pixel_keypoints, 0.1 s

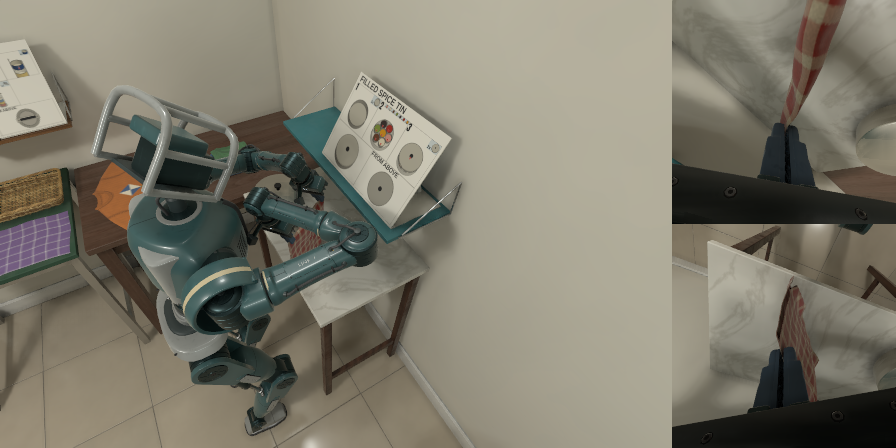R -142 47 1104, 30 51 81, -86 -23 46, 2. L -56 -91 1227, 34 40 85, -88 -19 44, 2. Base. Camera 1084, 1 -67 -74

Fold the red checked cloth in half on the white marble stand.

R439478481461509481453509483 L461418489474444489477444494 B500500500
